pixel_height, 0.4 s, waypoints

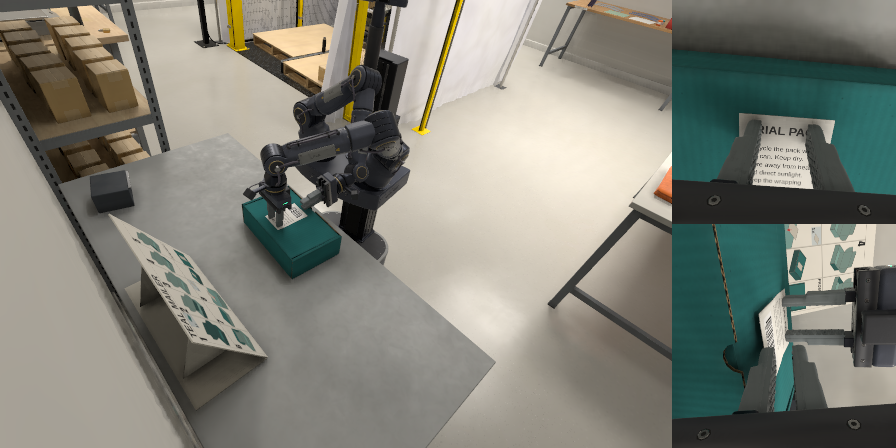R -25 777 895, -76 20 -62, -15 -98 -13, 13. L -113 788 823, 0 100 0, -63 0 78, 36. Base. Camera 885, 7 69 72, 99 -10 0

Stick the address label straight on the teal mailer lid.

R303192120502492497500 L274219093500500500500 B500500500
